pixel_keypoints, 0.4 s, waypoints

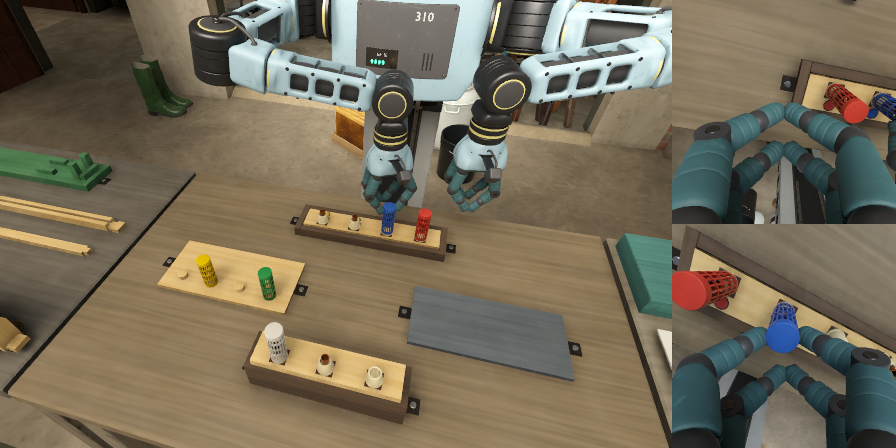R 101 -46 775, 3 74 67, -97 17 -14, 19, tips 19 -18 130, 19 17 131, -19 7 131, -19 -4 131. L 247 -47 720, 1 72 69, -100 -4 6, 0, tips 19 6 130, 19 -7 130, -19 -7 130, -19 7 130. Base. Camera 598, -1 -72 -69

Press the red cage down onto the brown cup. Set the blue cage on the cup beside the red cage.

R552388500555463499542466502t500502500i500496499m500497499r500504499 L645379501624461501634461501t500498499i500504499m500504499r500497499 B500500500
